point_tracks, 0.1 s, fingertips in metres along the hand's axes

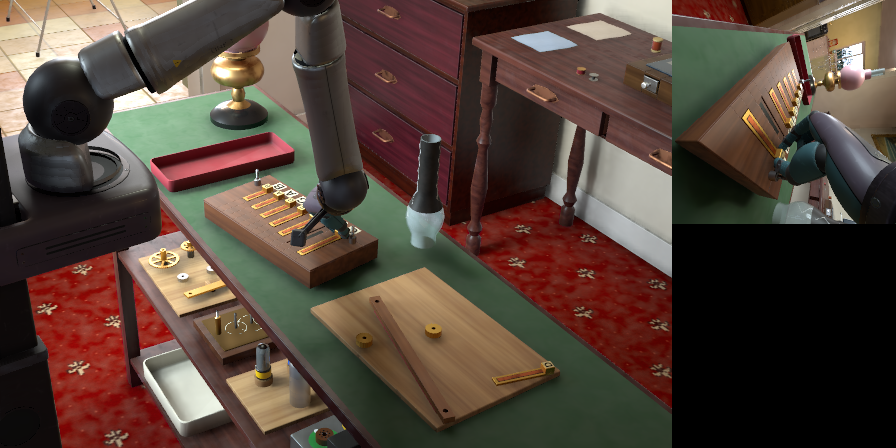R 5 12 1715, 37 53 76, -65 -44 62, 3, tips 14 34 123, 16 60 125, 6 45 62, -10 43 56, -22 42 51. Base. Camera 940, 2 -86 -51
0: (311.4, 192.5, 1.624)
1: (341.9, 232.4, 1.708)
2: (333.6, 226.7, 1.722)
3 thumb: (0.014, 0.034, 0.123)
4 index: (0.016, 0.060, 0.125)
5 middle: (0.006, 0.045, 0.062)
6 ring: (-0.010, 0.043, 0.056)
7 little: (-0.022, 0.042, 0.051)
base: (0.000, 0.000, 0.000)

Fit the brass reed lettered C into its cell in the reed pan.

0: (311.8, 191.9, 1.623)
1: (342.9, 232.2, 1.706)
2: (333.5, 225.8, 1.722)
3 thumb: (0.015, 0.031, 0.123)
4 index: (0.016, 0.063, 0.125)
5 middle: (0.006, 0.044, 0.063)
7 little: (-0.021, 0.042, 0.051)
